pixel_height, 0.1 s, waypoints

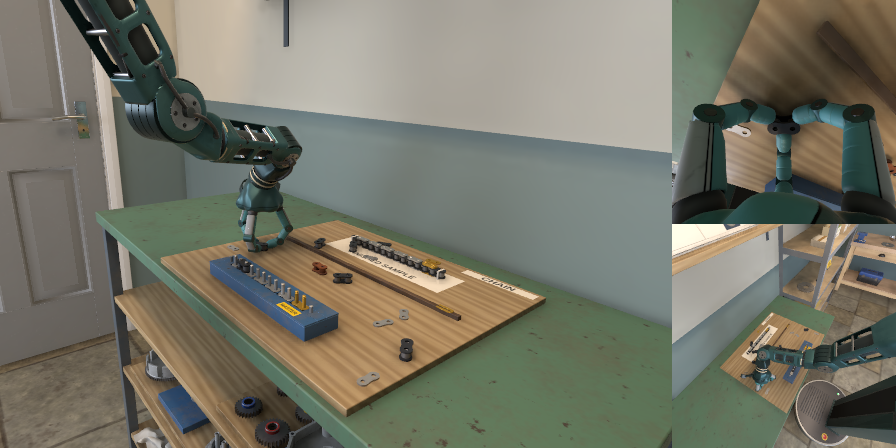R -154 355 946, 0 100 0, 73 0 -69, 23, tips 0 -20 137, 17 10 137, -17 10 137. Base. Camera 368, 1 30 96, 100 -3 0

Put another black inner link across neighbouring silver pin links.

R260248012500500500484t500500498i497498498m504498497 B500500500
